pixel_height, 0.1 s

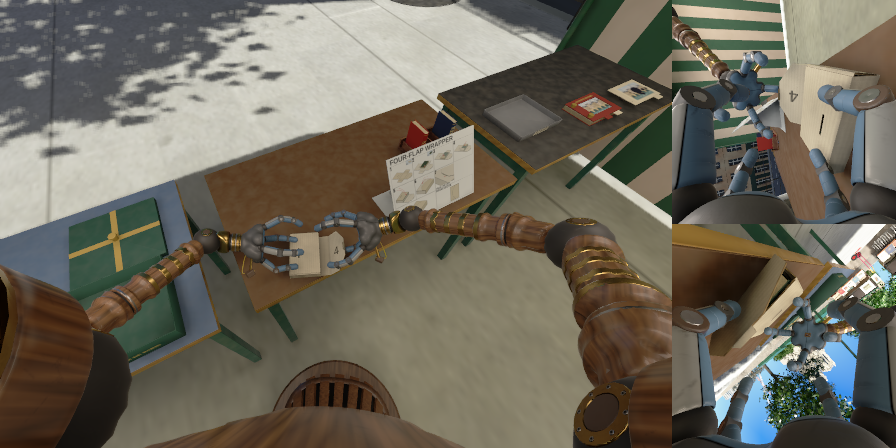R -19 836 481, -92 37 -7, -37 -93 -2, 160, tips 0 -90 179, 90 0 179, 0 90 179, -90 0 179. L -140 848 468, 96 27 9, -12 69 -72, 131, tips 0 75 180, 76 0 179, 0 -75 179, -75 0 179. Base. Camera 948, 0 84 55, 100 0 0

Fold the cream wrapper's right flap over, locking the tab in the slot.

R329240109500500500499t500501500i500500500m500500500r500499500 L295245094500499499509t500508499i500500500m500500500r493505500 B500500500
